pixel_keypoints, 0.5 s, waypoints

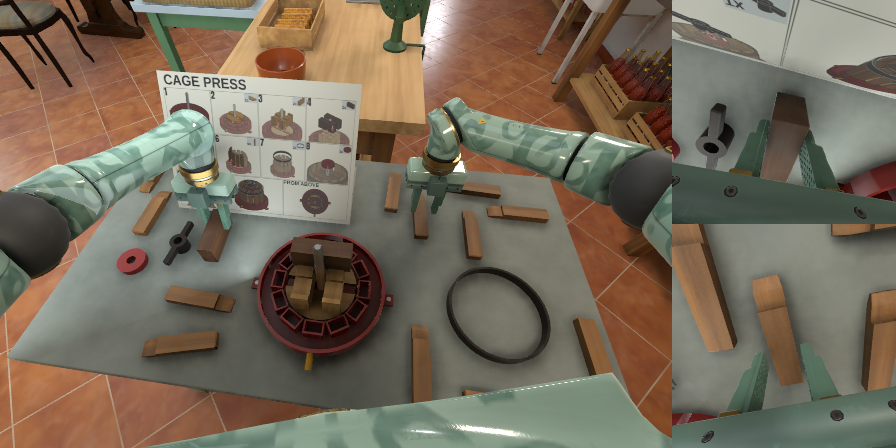R 201 -39 696, -1 64 76, 100 8 -6, 36. L -264 -4 679, -2 73 68, 100 8 -5, 31. Base. Camera 592, 0 -58 -82

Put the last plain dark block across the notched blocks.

L362418455384488463374488459 B500500500
